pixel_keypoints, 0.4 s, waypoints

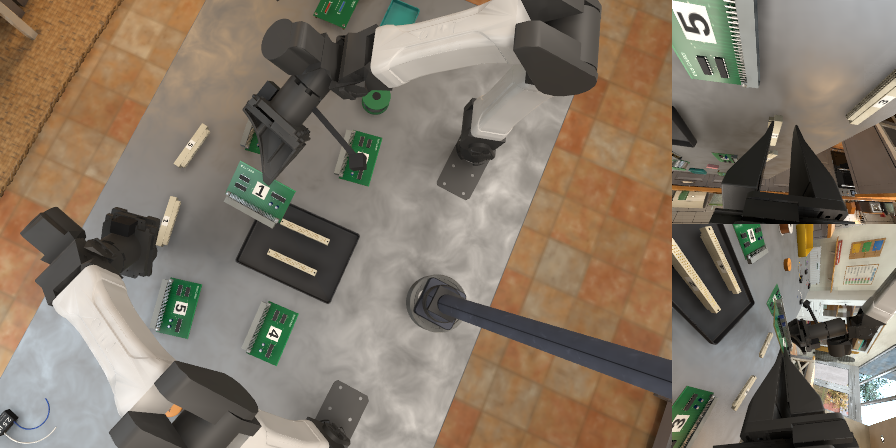R -102 -72 733, -65 70 28, -15 24 -96, 1. L -337 52 830, 7 -28 96, -96 -27 -1, 26. Camera 866, 0 -15 -99

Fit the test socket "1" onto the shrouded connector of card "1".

R483342500435428497432431504 L283577532309536529330544526
